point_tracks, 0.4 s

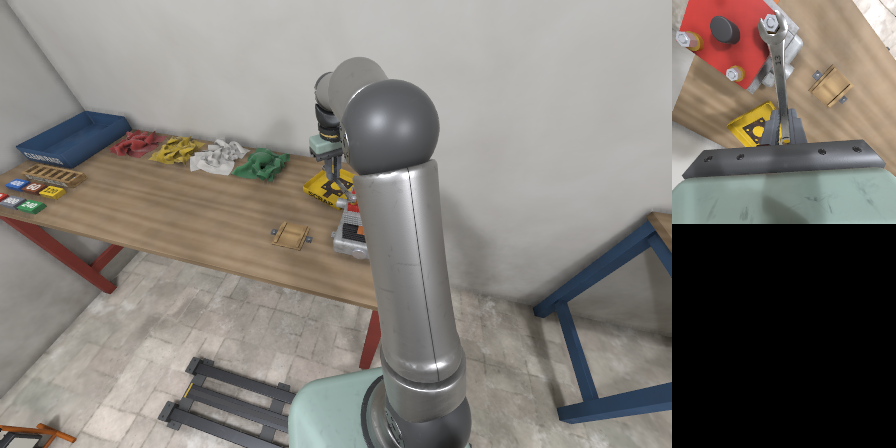R -8 -140 740, 0 66 75, -88 37 -32, 12. Head -10 48. Camera 680, 0 -66 -75
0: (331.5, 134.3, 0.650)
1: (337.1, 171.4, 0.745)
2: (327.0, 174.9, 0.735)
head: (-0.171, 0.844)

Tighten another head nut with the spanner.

0: (326.5, 129.3, 0.652)
1: (330.8, 167.6, 0.745)
2: (324.5, 169.8, 0.739)
head: (-0.173, 0.844)
